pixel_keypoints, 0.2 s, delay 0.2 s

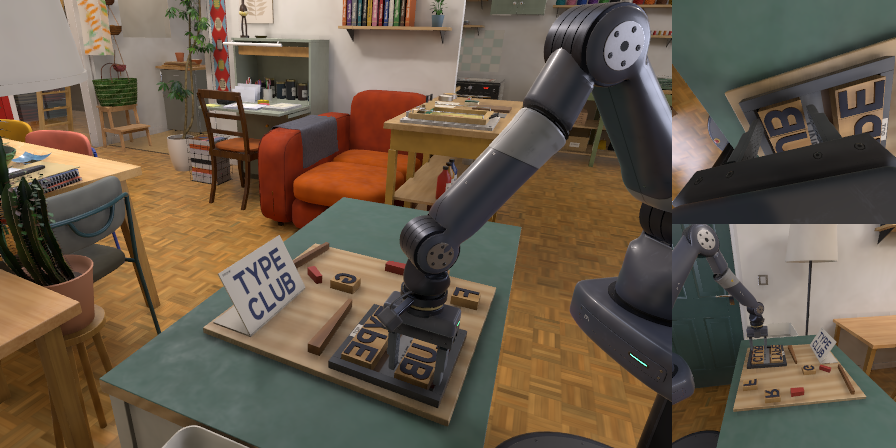R 130 235 729, -2 92 39, -89 -19 42, 65. Base. Camera 540, 2 -92 -39

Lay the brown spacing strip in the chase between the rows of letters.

R586607491602714493556689491
